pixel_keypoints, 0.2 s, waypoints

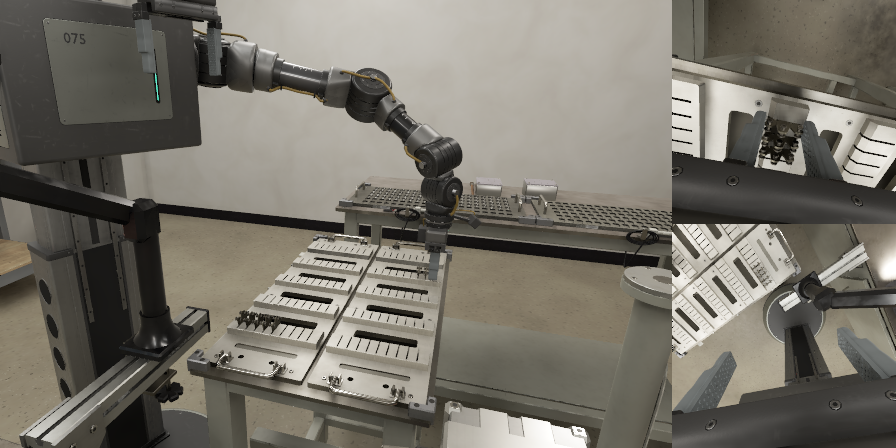R -245 -254 699, -2 95 31, -61 23 -76, 110. L 243 117 1075, -2 95 31, -28 29 -91, 39. Base. Camera 479, 2 -95 -31

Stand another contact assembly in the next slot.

R341144500 L600499499596569516597565483 B500500500
